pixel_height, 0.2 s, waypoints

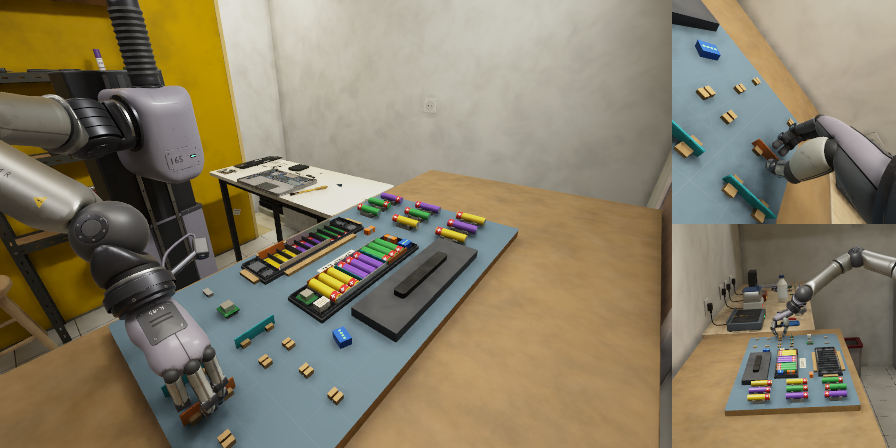R -157 309 222, 6 100 -6, 72 -9 -69, 13, tips 13 26 105, 20 52 105, 5 52 105, -8 34 55. Base. Camera 350, -2 44 90, 100 4 0

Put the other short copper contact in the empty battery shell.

R206393038500500500501t500499500i500501500m500500500r500500500 B500500500
